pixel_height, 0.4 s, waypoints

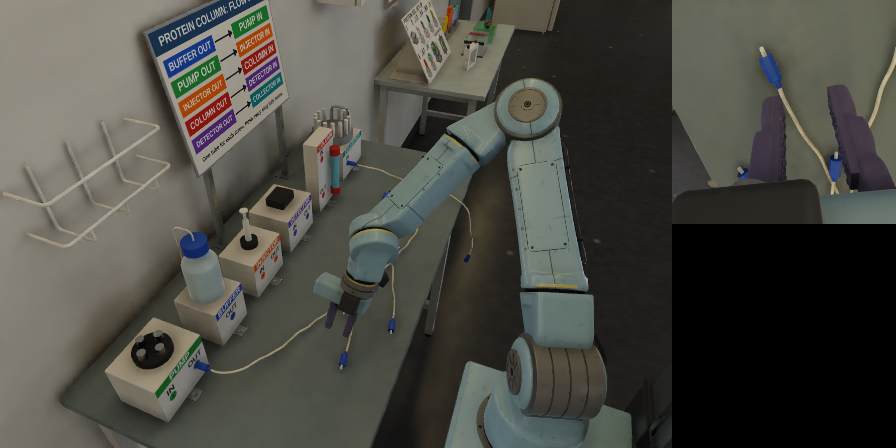R 5 739 571, -27 92 -28, -89 -13 44, 27. Base. Camera 821, -1 64 77, 100 2 0

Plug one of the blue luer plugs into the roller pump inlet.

R354334056501474503500 B500500500
